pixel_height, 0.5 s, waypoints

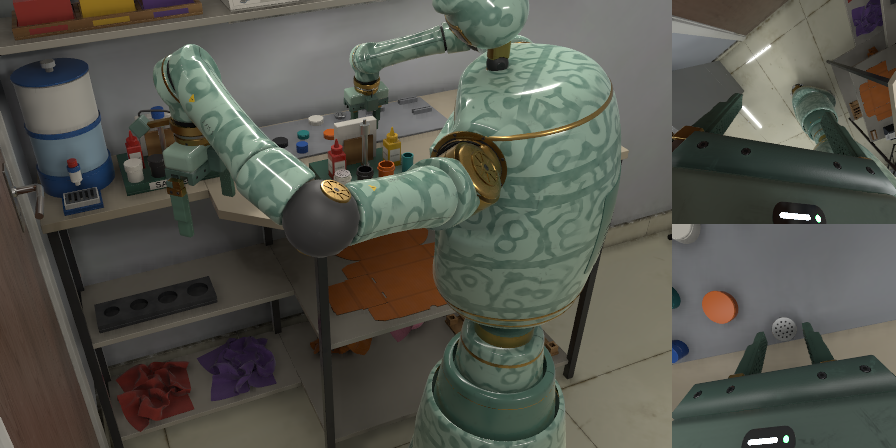R 55 842 1734, -3 99 15, 93 -3 37, 50. L -212 565 896, 0 100 0, 39 0 92, 110. Base. Camera 889, -2 56 83, 100 3 0

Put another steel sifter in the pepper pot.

R364133025501500501500 L207207324 B500500500
